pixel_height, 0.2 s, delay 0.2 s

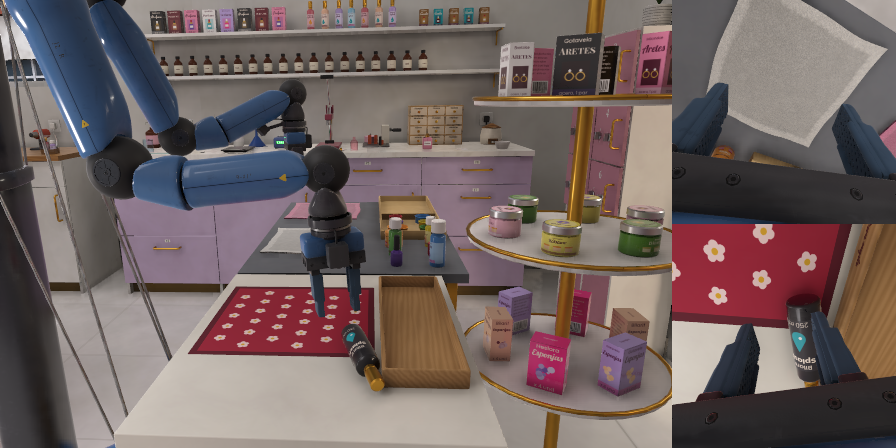R -4 330 748, 6 100 0, 97 -6 23, 48. L -116 211 1360, 0 100 0, -20 0 98, 94. Base. Camera 407, 0 25 97, 100 2 0

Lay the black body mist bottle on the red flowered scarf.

R353326044500501507500 L295175196 B500500500
